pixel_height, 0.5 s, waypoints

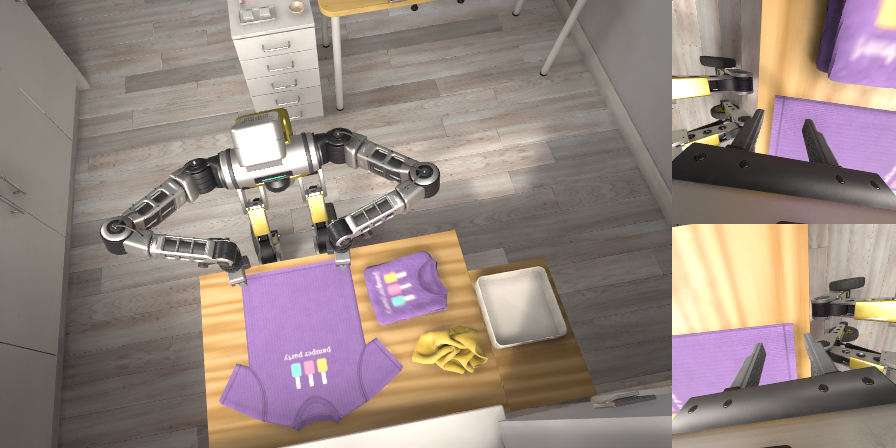R -361 1401 444, 0 100 0, -29 0 96, 54. L -37 1401 500, 0 100 0, 9 0 -100, 54. Base. Camera 1459, -4 91 40, 100 4 0

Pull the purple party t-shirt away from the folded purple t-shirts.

R242275052500512500496 L342256052500489500496 B500500500
